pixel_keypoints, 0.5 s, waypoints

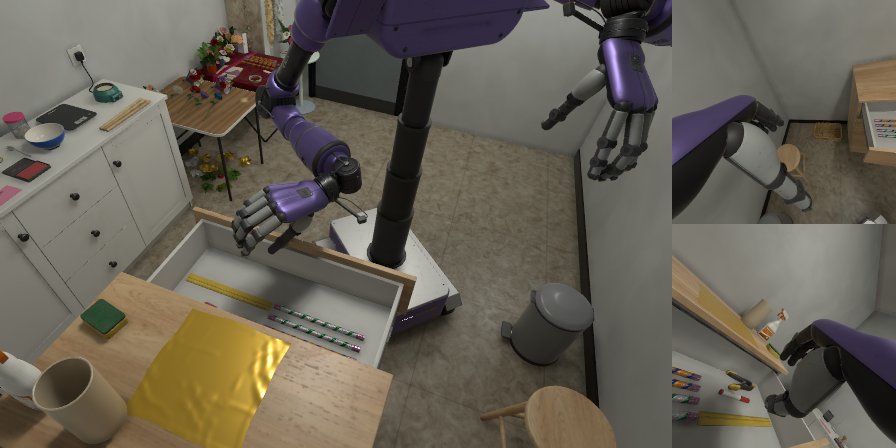R -218 67 1174, -65 69 30, -50 -9 -86, 95, tips 26 22 218, 37 142 219, 7 142 219, -22 143 213, -48 147 191. L 581 -193 993, -28 69 67, -23 -72 65, 168, tips 26 19 216, 37 -182 218, 7 -183 219, -22 -184 213, -49 -181 180. Camera 1118, 4 -70 -72

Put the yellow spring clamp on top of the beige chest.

R407515490411571480370556515t500500500m500500500r500500500l500500500 L769316500t500500500i500500500m500500500
